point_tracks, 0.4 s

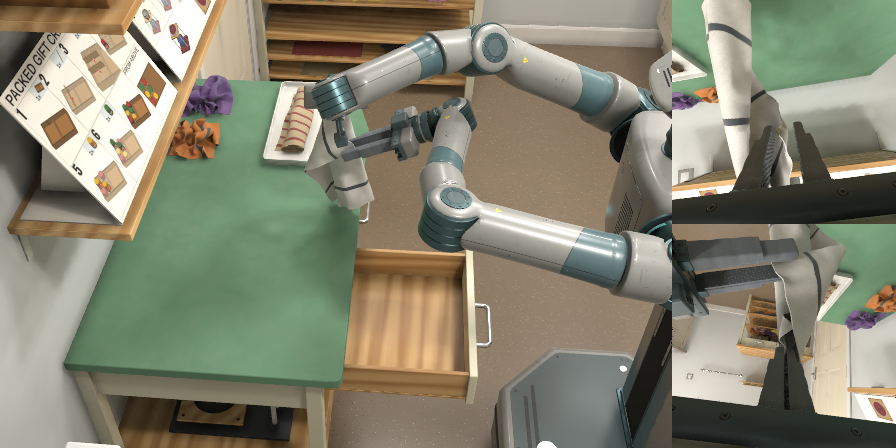R 9 -282 1764, 5 -18 98, -100 -2 5, 2. L 28 -167 1823, -90 23 37, -12 68 -72, 28. Base. Camera 2195, -2 -73 -69
0: (336.2, 95.5, 1.646)
1: (344.1, 94.2, 1.763)
2: (334.1, 94.2, 1.764)
10: (396.6, 134.7, 1.778)
11: (346.3, 155.8, 1.806)
12: (348.6, 142.8, 1.840)
base: (0.000, 0.000, 0.000)

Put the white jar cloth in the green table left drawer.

0: (336.4, 95.4, 1.646)
1: (343.8, 94.2, 1.763)
2: (334.6, 94.1, 1.764)
10: (394.6, 135.5, 1.779)
11: (344.3, 156.4, 1.807)
12: (346.8, 143.3, 1.842)
